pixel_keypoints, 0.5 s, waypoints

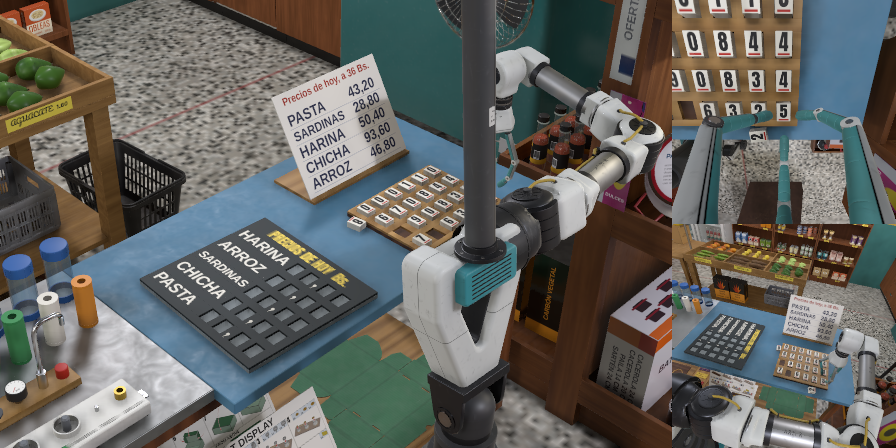R 379 -112 2444, -1 82 57, 96 -15 22, 41, tips 0 -27 200, 23 14 200, -23 14 200. Base. Camera 1383, 1 -82 -57

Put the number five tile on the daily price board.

R655397512641462512661457511t500499500i500500500m500500500 B500500500
